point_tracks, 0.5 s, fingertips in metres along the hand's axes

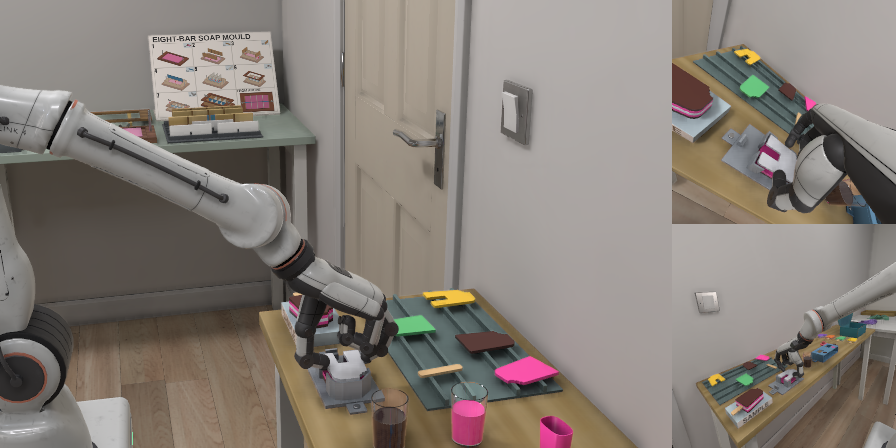R 15 216 1305, 1 95 30, 97 -9 24, 30, tips 23 32 157, 23 101 157, 9 64 90, -14 61 79, -31 59 73. Base. Camera 1538, 0 -95 -33
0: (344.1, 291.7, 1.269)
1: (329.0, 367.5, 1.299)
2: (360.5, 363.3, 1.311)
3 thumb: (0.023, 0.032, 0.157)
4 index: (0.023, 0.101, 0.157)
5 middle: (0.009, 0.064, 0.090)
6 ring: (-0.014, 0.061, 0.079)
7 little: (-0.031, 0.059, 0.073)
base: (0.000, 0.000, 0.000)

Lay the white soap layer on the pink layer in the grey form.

0: (344.4, 301.0, 1.274)
1: (334.3, 375.7, 1.305)
2: (356.0, 372.7, 1.314)
3 thumb: (0.024, 0.037, 0.155)
4 index: (0.024, 0.096, 0.155)
